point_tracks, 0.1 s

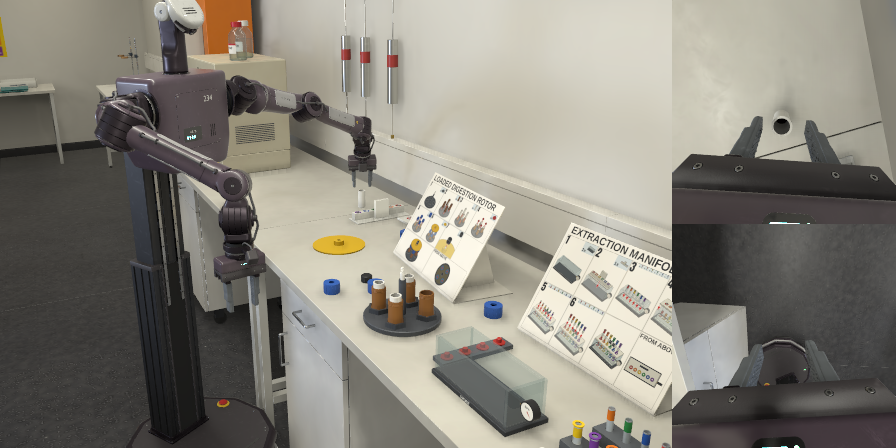R -218 185 1553, 2 95 32, -84 19 -51, 53. L 106 -165 2699, 1 84 54, 100 -4 4, 53. Base. Camera 810, -2 -95 -32
0: (238.3, 254.2, 1.514)
1: (255.7, 298.1, 1.571)
2: (227.5, 305.9, 1.535)
10: (361.2, 156.1, 2.635)
11: (369.8, 182.2, 2.701)
12: (352.1, 182.9, 2.698)
base: (0.000, 0.000, 0.000)

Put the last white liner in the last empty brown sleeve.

0: (238.5, 254.3, 1.514)
1: (255.9, 298.2, 1.572)
2: (227.7, 306.0, 1.535)
10: (361.5, 156.3, 2.635)
11: (370.1, 182.4, 2.701)
12: (352.3, 183.1, 2.698)
